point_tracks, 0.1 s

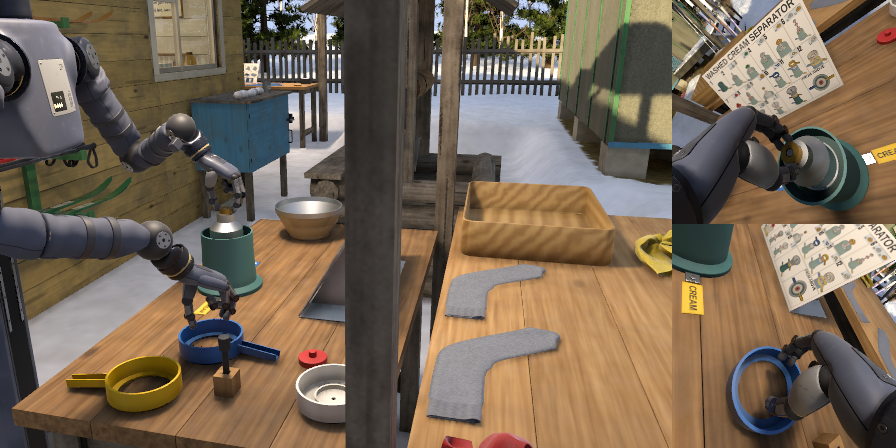R -261 193 1224, 1 95 30, 80 -19 57, 53, tips 15 12 125, 24 81 125, 7 81 125, -10 40 66, -21 39 60. L -279 -45 1505, 1 96 28, -100 -1 8, 28, tips 14 -25 124, 24 -70 126, 6 -65 126, -10 -40 66, -21 -39 59. Base. Camera 614, -1 -96 -29
0: (203.8, 262.2, 1.188)
1: (191.6, 321.6, 1.203)
2: (224.5, 311.8, 1.245)
3: (0.015, 0.012, 0.125)
4: (0.024, 0.081, 0.125)
5: (0.007, 0.081, 0.125)
6: (-0.010, 0.040, 0.066)
7: (-0.021, 0.039, 0.060)
10: (221.6, 158.3, 1.471)
11: (215.5, 205.1, 1.507)
12: (234.0, 205.3, 1.503)
13: (0.014, -0.025, 0.124)
14: (0.024, -0.070, 0.126)
15: (0.006, -0.065, 0.126)
16: (-0.010, -0.040, 0.066)
17: (-0.021, -0.039, 0.059)
base: (0.000, 0.000, 0.000)

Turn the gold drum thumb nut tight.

0: (203.8, 262.2, 1.188)
1: (191.5, 321.6, 1.203)
2: (224.5, 311.7, 1.245)
3: (0.015, 0.012, 0.124)
10: (221.5, 158.9, 1.470)
11: (218.6, 205.6, 1.507)
12: (230.2, 205.9, 1.503)
13: (0.015, -0.036, 0.122)
14: (0.023, -0.063, 0.125)
15: (0.006, -0.061, 0.124)
16: (-0.010, -0.040, 0.063)
17: (-0.020, -0.039, 0.056)
